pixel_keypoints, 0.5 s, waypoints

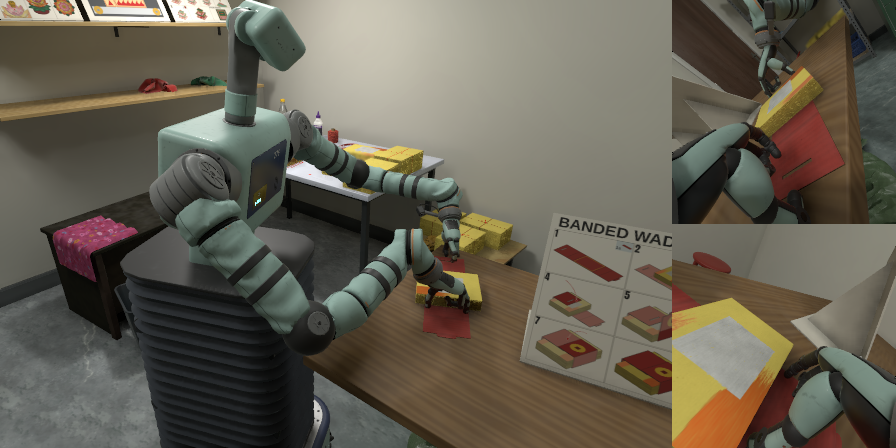R 256 192 987, 4 80 60, 97 10 -20, 49, tips 13 -3 104, 13 81 105, 5 37 62. L 318 102 1202, 0 98 22, -6 -22 97, 27, tips 12 -12 91, 13 -67 91, 5 -37 62. Base. Camera 602, 1 -91 -42

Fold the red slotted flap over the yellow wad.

R615567501595621501623627502t499501500i500499500m500500500 L614492493609551497615560490t500501500i500500500m500500500 B500500500
